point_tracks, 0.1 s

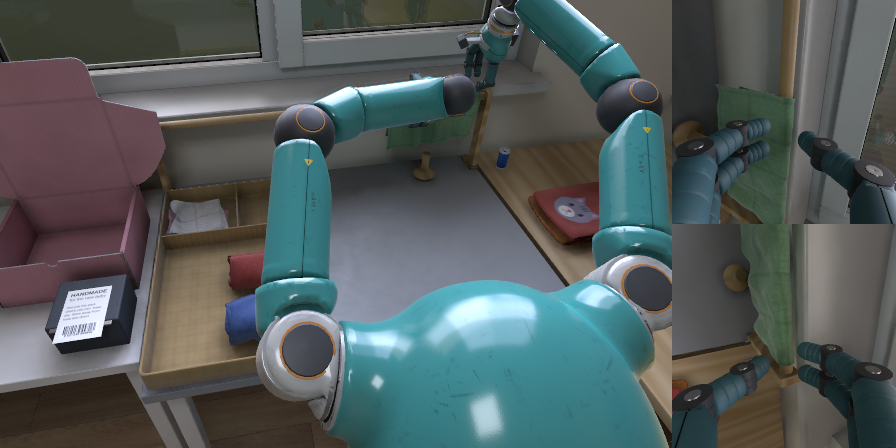R 326 -338 1076, -6 41 91, -17 -90 40, 24, tips 0 -21 145, 12 20 146, -12 20 147. L 168 -275 1046, -18 -20 96, -10 -97 -22, 24, tips 0 21 146, 12 -20 147, -12 -20 147. Base. Camera 721, 0 -76 -65
0: (494.7, 37.4, 0.967)
1: (478.0, 85.0, 1.067)
2: (472.5, 70.2, 1.085)
3: (0.000, -0.021, 0.145)
4: (0.012, 0.020, 0.146)
5: (-0.012, 0.020, 0.147)
10: (429.7, 98.5, 0.931)
11: (408.8, 91.4, 1.042)
12: (410.1, 111.6, 1.051)
13: (0.000, 0.021, 0.146)
14: (0.012, -0.020, 0.147)
15: (-0.012, -0.020, 0.147)
base: (0.000, 0.000, 0.000)

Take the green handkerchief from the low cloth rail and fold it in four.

0: (493.9, 37.9, 0.968)
1: (477.3, 85.3, 1.069)
2: (471.8, 70.5, 1.086)
3: (0.000, -0.022, 0.145)
5: (-0.012, 0.020, 0.146)
10: (429.9, 98.7, 0.934)
11: (409.2, 91.3, 1.044)
12: (410.4, 111.6, 1.054)
13: (0.000, 0.022, 0.145)
